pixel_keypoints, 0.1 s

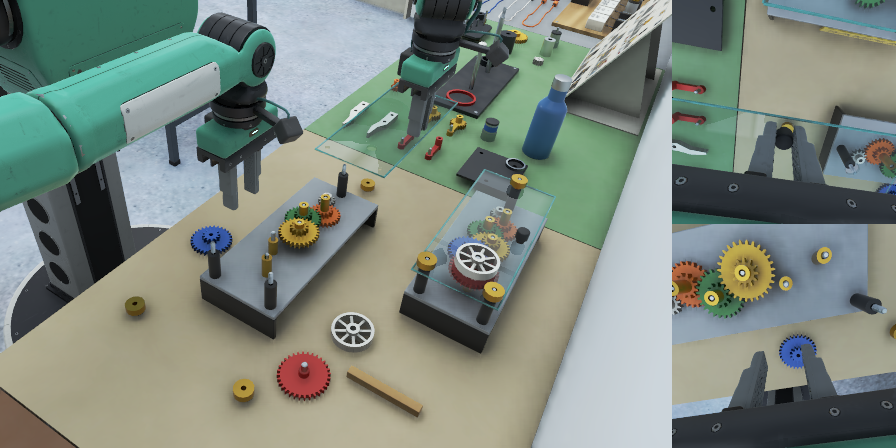R -133 -45 785, -8 76 65, -52 52 -67, 36. L 132 -159 896, -9 75 65, -52 52 -67, 17. Base. Camera 605, 9 -75 -65

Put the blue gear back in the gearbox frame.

R375357533392450529367478530 L595245500578355506583347494 B500500500
